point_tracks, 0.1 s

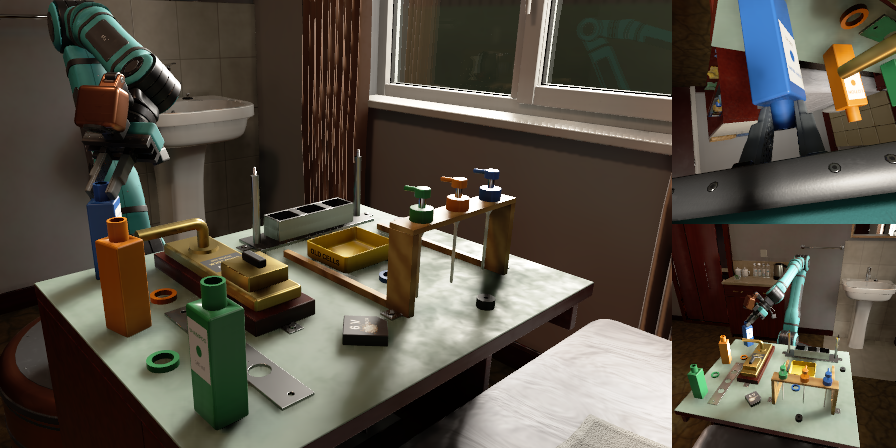R -357 -53 892, -15 84 -52, 98 7 -16, 22. Camera 386, 1 -95 -33
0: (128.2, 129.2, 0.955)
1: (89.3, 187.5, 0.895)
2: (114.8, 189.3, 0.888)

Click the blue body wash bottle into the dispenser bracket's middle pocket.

0: (128.9, 126.2, 0.955)
1: (96.9, 184.4, 0.893)
2: (109.1, 185.2, 0.890)
